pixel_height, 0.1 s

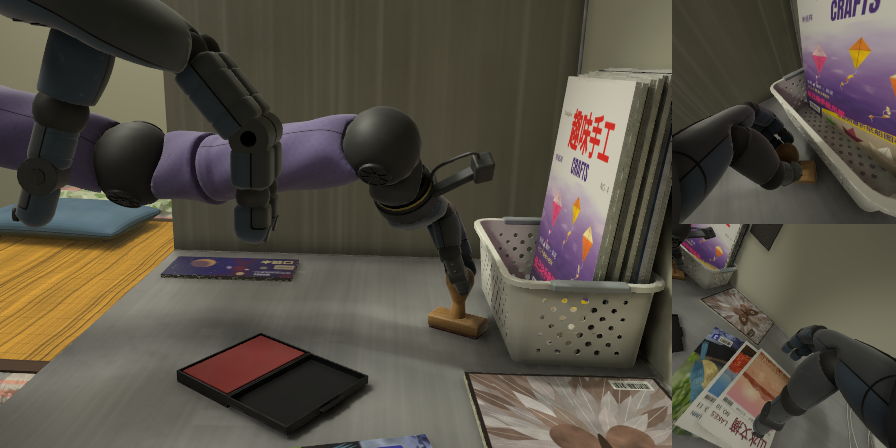R -85 62 270, 0 100 0, 100 0 -8, 83, tips 17 -11 104, 26 92 107, 7 92 107. L 140 228 648, 38 93 -3, -16 3 -99, 25, tips 17 -18 106, 26 -59 107, 7 -59 107. Camera 295, 0 26 97, 100 -1 0

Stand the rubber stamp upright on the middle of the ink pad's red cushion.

R144202233500500500500 L459273068500500500484t501485496i500510496m500505498
